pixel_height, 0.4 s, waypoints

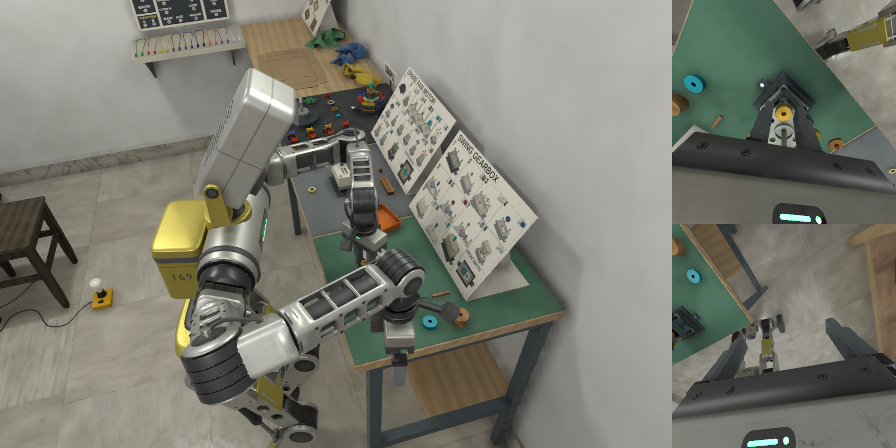R 69 763 497, 0 100 0, 0 0 -100, 110. L 29 924 870, 0 100 0, -70 0 71, 29. Base. Camera 1055, -3 67 74, 100 5 0

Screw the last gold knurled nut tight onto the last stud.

R394349292 L364261131500397500500 B500500500
